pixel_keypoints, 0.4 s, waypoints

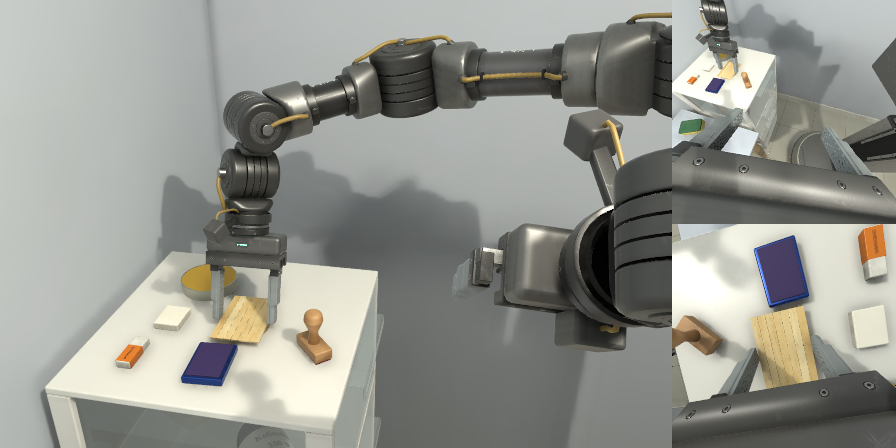R -137 133 941, -5 99 12, -98 -7 16, 73. L 159 57 494, -4 24 97, 99 14 1, 110. Camera 550, -1 -90 -43

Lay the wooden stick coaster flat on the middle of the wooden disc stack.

R411512500443635499374626501 L771569500
